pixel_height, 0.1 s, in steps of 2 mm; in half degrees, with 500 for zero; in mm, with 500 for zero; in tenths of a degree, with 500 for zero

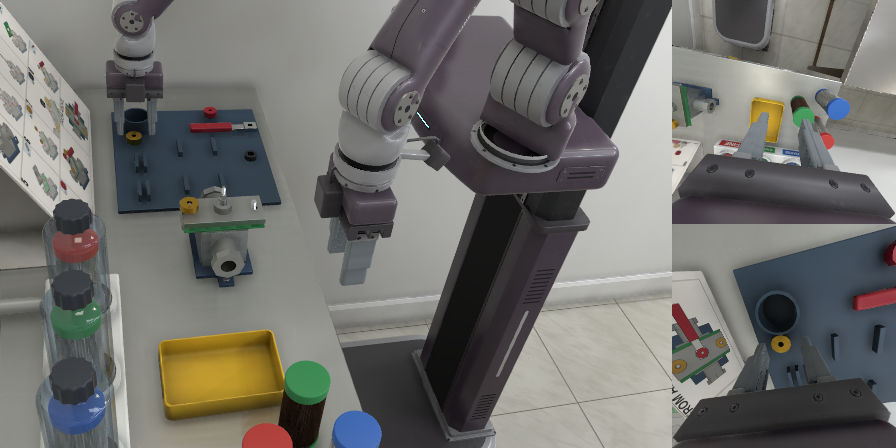R -256 801 1146, -1 100 -1, 97 1 22, 45. L 97 586 623, 1 100 0, 27 0 -96, 43. Base. Camera 1698, 9 65 76, 99 -14 0

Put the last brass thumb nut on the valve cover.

R134127446 L346257556 B500500500
